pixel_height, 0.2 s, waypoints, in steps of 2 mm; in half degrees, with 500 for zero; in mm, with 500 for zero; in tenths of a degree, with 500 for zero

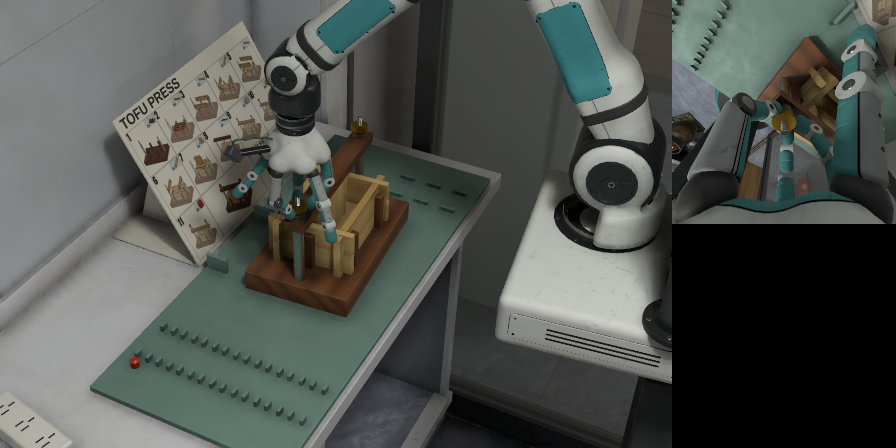R -59 990 1332, 0 100 0, 61 0 79, 23, tips 0 -19 145, 98 -32 141, 13 15 146, -7 18 145, -90 -29 145. Base. Camera 1960, 0 61 79, 100 0 0

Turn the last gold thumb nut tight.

R297204486500497500486t501528480i503499498m478481481r506470481l500500499
